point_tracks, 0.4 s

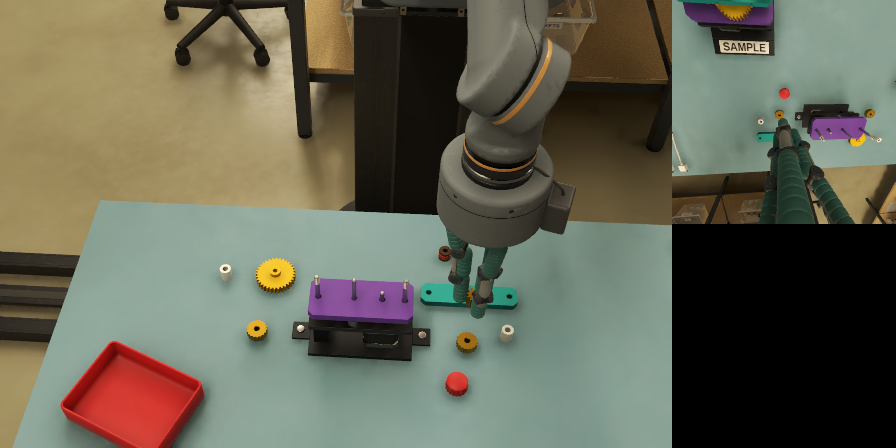R 148 76 885, 3 65 76, -78 49 -40, 14. Base. Camera 857, -2 -65 -76
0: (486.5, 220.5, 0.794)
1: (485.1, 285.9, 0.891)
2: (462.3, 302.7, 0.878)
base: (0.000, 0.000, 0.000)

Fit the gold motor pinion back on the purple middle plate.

0: (406.2, 182.3, 0.792)
1: (410.2, 250.8, 0.891)
2: (392.6, 267.4, 0.877)
